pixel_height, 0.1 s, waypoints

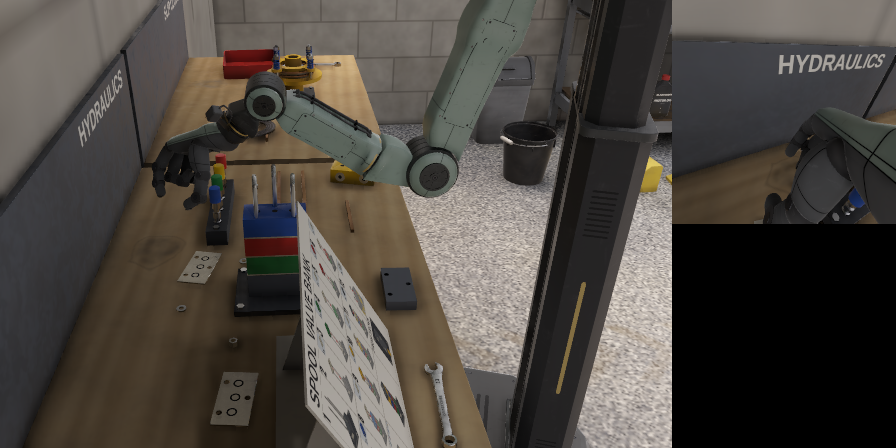R -300 575 1085, -30 87 -39, -79 0 61, 38, tips 20 17 141, 19 96 141, 8 53 90, -13 49 80. Base. Camera 733, 0 50 87, 100 -1 0

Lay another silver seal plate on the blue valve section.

R195238068500451500494t500504494i501497497m500500500r500500500 B501500500
